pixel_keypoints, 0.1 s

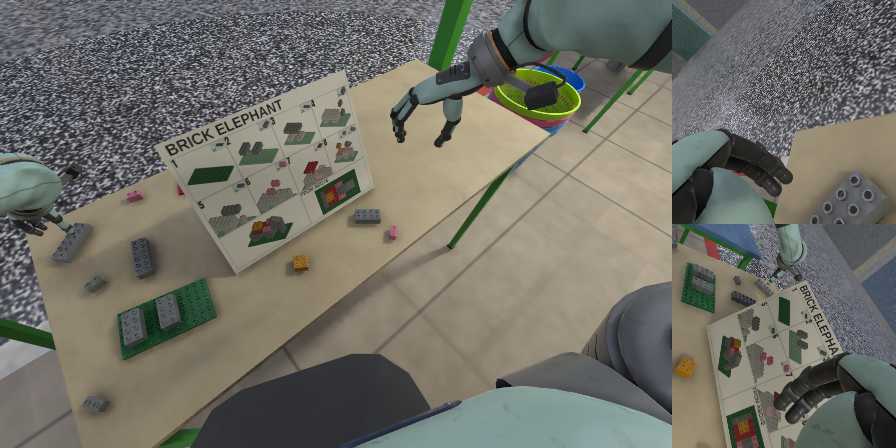R 131 -134 444, -3 56 83, -97 -21 11, 44, tips 12 11 104, 18 67 105, 3 67 105. L -607 12 619, -3 56 83, 100 8 -2, 50, tips 13 -8 104, 18 -70 105, 3 -70 105. Base. Camera 604, 3 -56 -83

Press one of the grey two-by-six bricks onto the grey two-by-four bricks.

R610250501604375500560364501t500500500i500500500 L177460524241514520208510520t500501500i500500500m500500501 B500500500
